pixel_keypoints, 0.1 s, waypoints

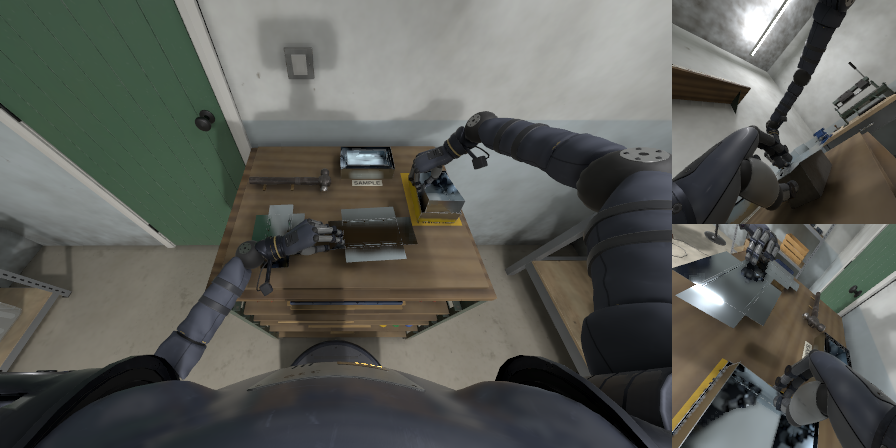R 274 -122 723, 8 56 82, -99 -2 11, 0, tips 15 39 124, 25 50 125, 4 52 125, -10 43 56, -22 42 51. L -1 52 607, 83 11 54, -50 58 64, 25, tips 15 -26 125, 24 -66 126, 6 -66 125, -10 -40 65, -22 -39 57. Base. Head 0 56. Camera 615, 0 -56 -83

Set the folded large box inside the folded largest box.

R595392481587438484581437483t502525488i495488494m501489493r500500500l501499501 L457522501495532495502521504t500500500i500500499m500500500r500500500l500500502 B500500499 E504496
